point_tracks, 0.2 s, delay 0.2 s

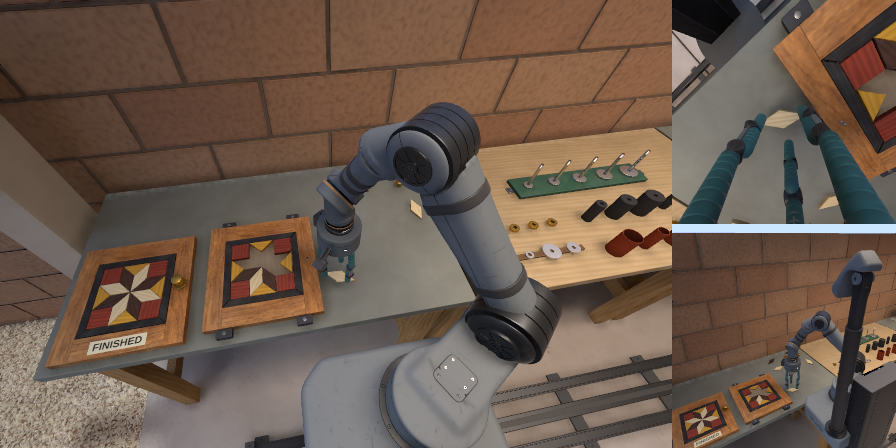R 5 123 813, -1 62 78, -97 20 -17, 56. Base. Head -10 52. Camera 768, 0 -62 -79
0: (337.6, 243.3, 0.719)
1: (350.4, 265.4, 0.820)
2: (323.1, 271.7, 0.807)
base: (0.000, 0.000, 0.000)
head: (-0.173, 0.908)

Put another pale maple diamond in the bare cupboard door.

0: (339.3, 244.6, 0.723)
1: (352.2, 266.5, 0.823)
2: (325.0, 272.6, 0.811)
head: (-0.175, 0.907)
